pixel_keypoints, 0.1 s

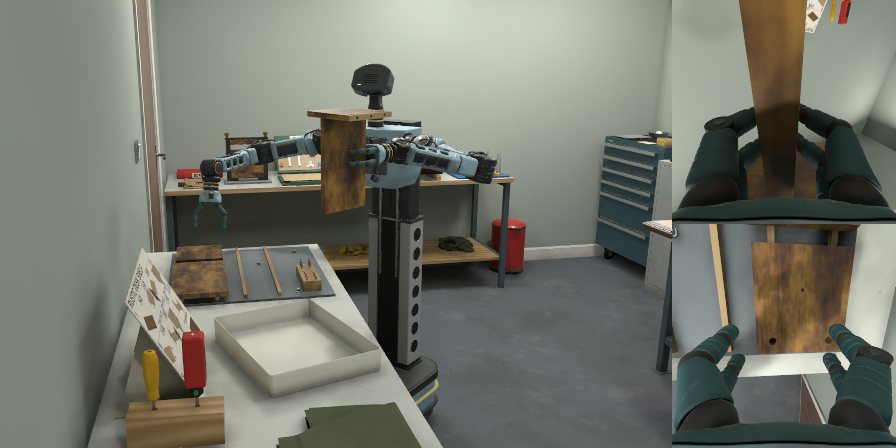R -487 4 2567, -4 100 -1, -97 -4 -22, 94, tips 19 -55 131, 19 55 131, -19 54 131, -19 -55 131. L 42 -203 2038, -73 16 -66, 68 18 -71, 8, tips 19 9 130, 19 -16 130, -19 -16 130, -19 9 131. Base. Camera 759, 0 -97 -24

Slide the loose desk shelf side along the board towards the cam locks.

R365469496382514500349516501t500500500i500500500m500500500r500500500 L540394500515400502511398498t500468477i500547459m501546463r501456459 B500500500
